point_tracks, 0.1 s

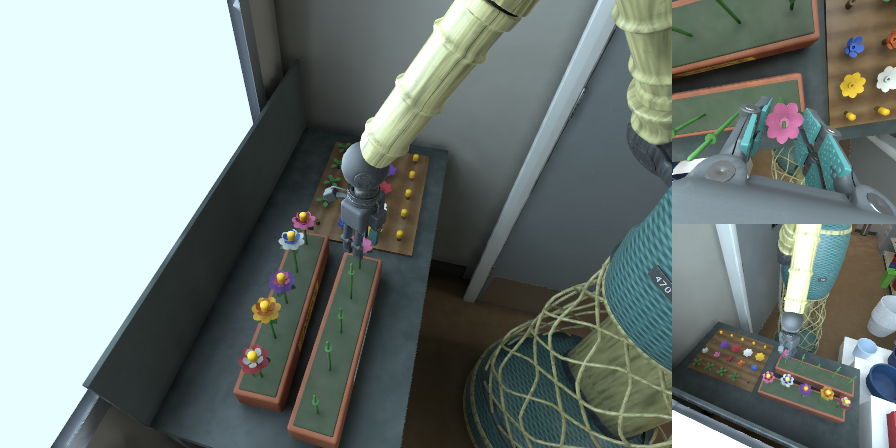R 56 40 909, 1 63 78, 66 -59 47, 42. Base. Camera 912, -2 -63 -78
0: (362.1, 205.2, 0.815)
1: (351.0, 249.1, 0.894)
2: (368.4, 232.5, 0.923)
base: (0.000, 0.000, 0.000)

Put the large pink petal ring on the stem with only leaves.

0: (362.0, 206.9, 0.818)
1: (349.5, 252.0, 0.895)
2: (369.8, 232.6, 0.928)
